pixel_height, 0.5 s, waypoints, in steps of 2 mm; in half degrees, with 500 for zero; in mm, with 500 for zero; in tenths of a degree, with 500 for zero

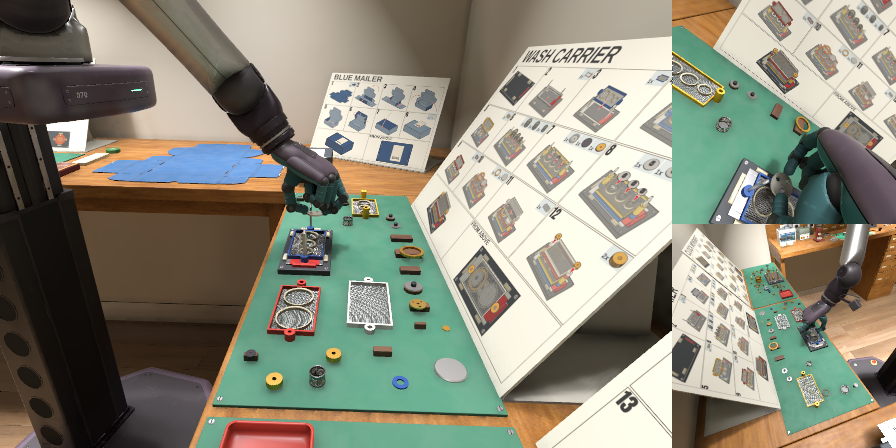R -30 248 607, 0 100 0, 100 0 -7, 12, tips 17 28 107, 18 65 108, 6 45 64, -10 42 57, -22 41 52. Base. Camera 1186, 1 39 92, 100 -3 0

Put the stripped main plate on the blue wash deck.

R308235452500500500488t500503499i501496499m500500500r500500500l500500500 B500500500
